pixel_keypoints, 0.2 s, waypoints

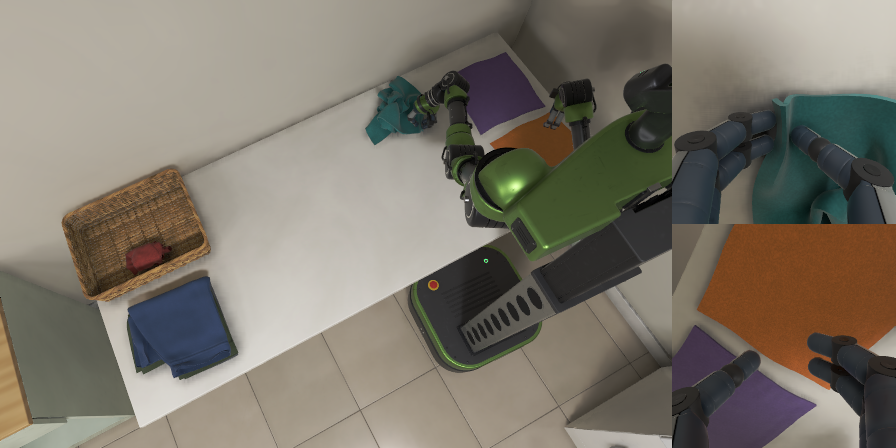R 735 -363 1636, 3 37 93, -35 88 -33, 39, tips 0 -28 145, 12 27 147, -12 27 147. L 315 -375 1788, -3 36 93, -100 1 -4, 13, tips 0 14 145, 12 -15 146, -12 -15 146. Base. Camera 1560, -3 -36 -93

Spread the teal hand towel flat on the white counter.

R727308500715328501710352499t500500500i500500500m500500500 L588321501579350501585350501t500496500i500504500m500504500 B500500500
